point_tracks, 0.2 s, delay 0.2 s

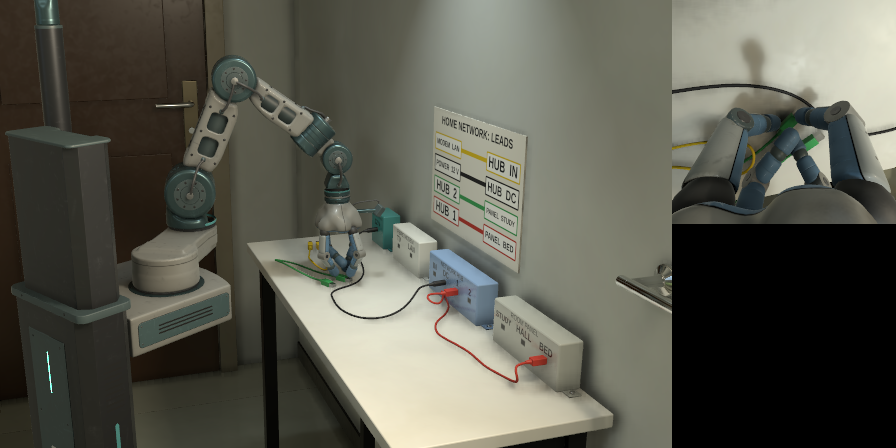R 9 102 1949, 3 97 24, -69 20 -70, 16, tips 0 -20 157, 33 0 157, 0 16 158, 12 0 137. Base. Camera 666, 0 -96 -28
0: (337.0, 216.8, 1.920)
1: (344.0, 264.6, 1.962)
2: (333.4, 268.3, 1.937)
3: (0.000, -0.020, 0.157)
4: (0.033, 0.000, 0.157)
5: (0.000, 0.016, 0.158)
6: (0.012, 0.000, 0.137)
base: (0.000, 0.000, 0.000)

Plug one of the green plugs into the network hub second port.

0: (336.8, 220.2, 1.915)
1: (342.5, 267.5, 1.961)
2: (333.1, 271.6, 1.934)
4: (0.033, 0.000, 0.158)
6: (0.011, 0.000, 0.137)
